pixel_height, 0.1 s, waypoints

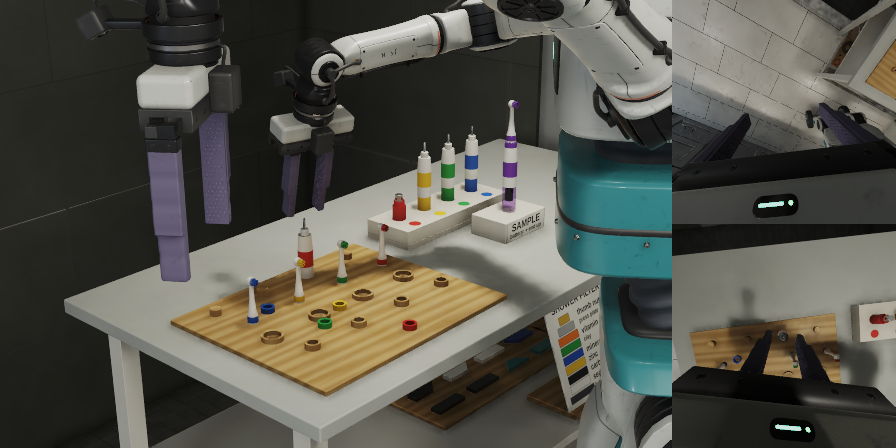R -68 632 1736, -13 97 22, 86 0 51, 44. L -135 377 954, 0 100 0, 17 0 99, 128. Base. Camera 769, -1 36 93, 100 2 0

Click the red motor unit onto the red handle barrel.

R303203137 L197236392 B500500500
